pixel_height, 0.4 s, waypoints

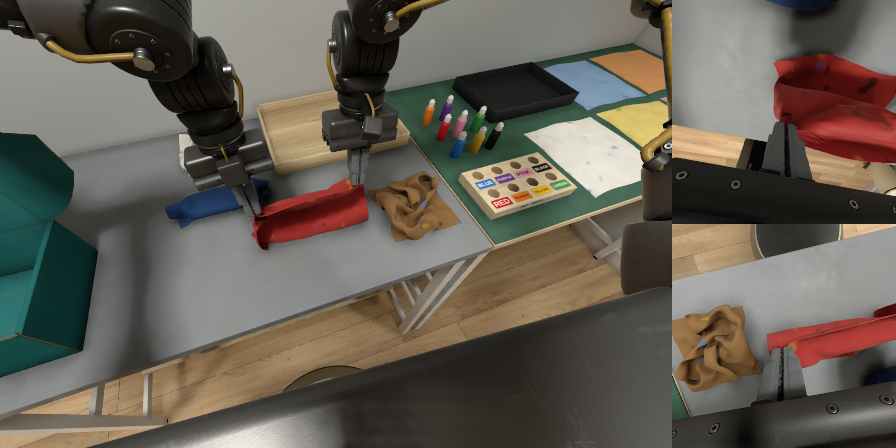R 38 368 362, 1 98 -17, -94 -5 -33, 2. L -142 372 295, 11 98 -14, 93 -5 36, 2. Base. Head -14 55. Camera 514, 0 82 57, 100 0 0

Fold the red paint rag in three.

R348169125494500498502 L250196121494500498502 B500500500
